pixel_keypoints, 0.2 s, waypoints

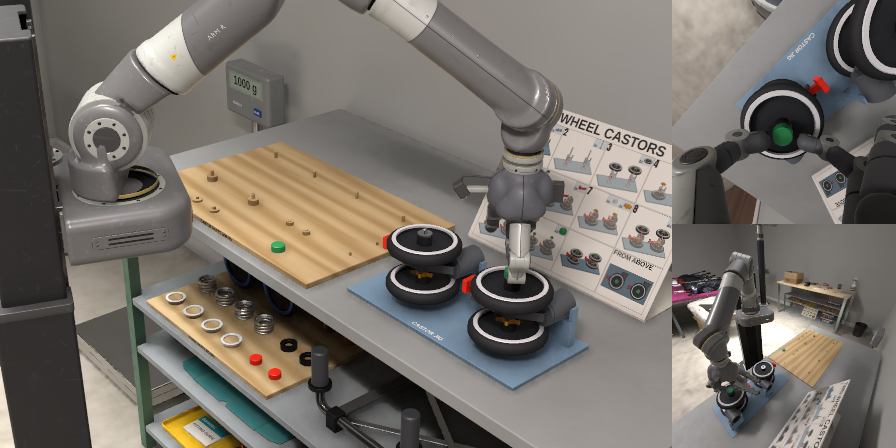R 282 69 1556, 1 89 46, 10 -46 88, 32, tips 0 -29 158, 30 123 159, 0 27 160, -30 123 159. Base. Camera 907, 0 -90 -44

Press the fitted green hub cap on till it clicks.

R681465501676580500674552502t500500501i500502498m500500500r500502499
